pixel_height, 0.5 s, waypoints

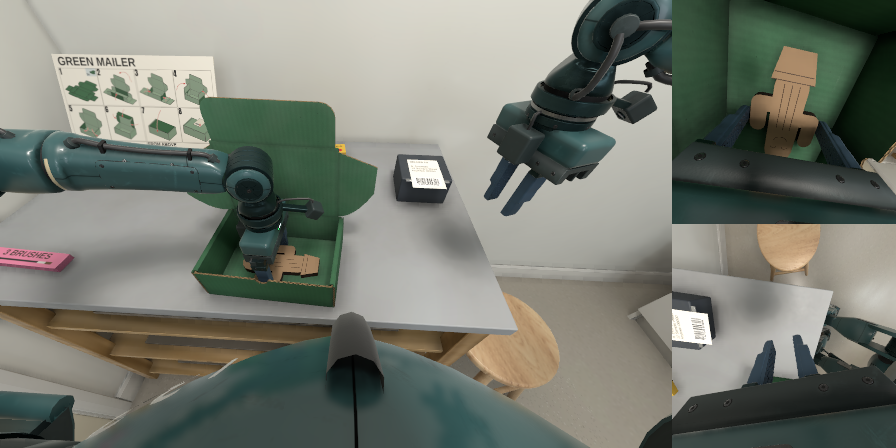R 248 245 279, -1 100 0, 30 1 -96, 26. L -119 414 283, 0 100 0, -10 0 -99, 92. Base. Head 3 47. Camera 433, 0 73 68, 100 0 0

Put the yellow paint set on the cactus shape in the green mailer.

R505187216 L272250052500500500508 B500500500
